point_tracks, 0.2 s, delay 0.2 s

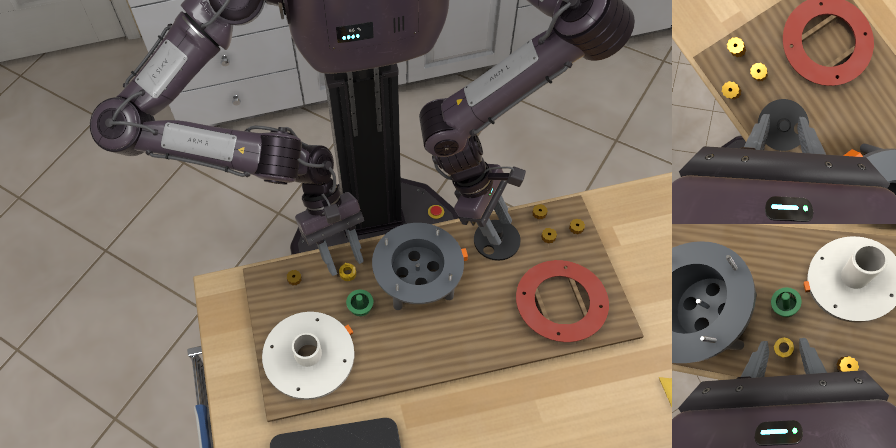R 17 71 1505, 30 84 44, -90 40 -16, 44. L 306 8 1510, 46 64 62, -49 76 -43, 40. Base. Camera 1366, -8 -52 -85
0: (324.3, 206.1, 1.451)
1: (359.2, 254.0, 1.510)
2: (328.5, 268.0, 1.499)
10: (475.7, 184.7, 1.436)
11: (492.0, 239.8, 1.497)
12: (504.8, 215.2, 1.523)
base: (0.000, 0.000, 0.000)

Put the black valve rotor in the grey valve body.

0: (324.1, 206.1, 1.451)
1: (359.0, 254.0, 1.510)
2: (328.4, 268.0, 1.499)
10: (475.0, 185.9, 1.440)
11: (491.2, 240.8, 1.501)
12: (504.0, 216.4, 1.527)
